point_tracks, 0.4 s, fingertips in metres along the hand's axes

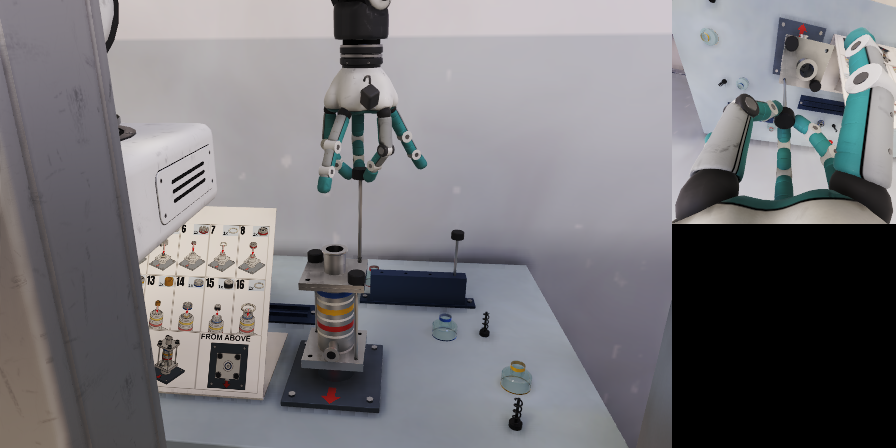R 37 -80 757, 2 94 34, -64 -26 73, 19, tips 0 -17 146, 94 -31 142, 11 15 146, -10 14 146, -97 -31 142. Base. Camera 520, -1 -94 -34
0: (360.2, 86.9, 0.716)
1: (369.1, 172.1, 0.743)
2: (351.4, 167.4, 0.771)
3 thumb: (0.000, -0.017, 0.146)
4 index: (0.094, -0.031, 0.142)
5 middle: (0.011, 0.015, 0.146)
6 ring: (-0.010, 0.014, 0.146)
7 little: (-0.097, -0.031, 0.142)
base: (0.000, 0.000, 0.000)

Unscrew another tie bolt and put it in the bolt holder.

0: (381.3, 74.1, 0.754)
1: (384.0, 155.2, 0.785)
2: (375.0, 152.3, 0.805)
3 thumb: (0.000, 0.000, 0.136)
4 index: (0.090, -0.029, 0.145)
5 middle: (0.001, 0.002, 0.137)
6 ring: (0.000, 0.001, 0.137)
7 little: (-0.100, -0.032, 0.140)
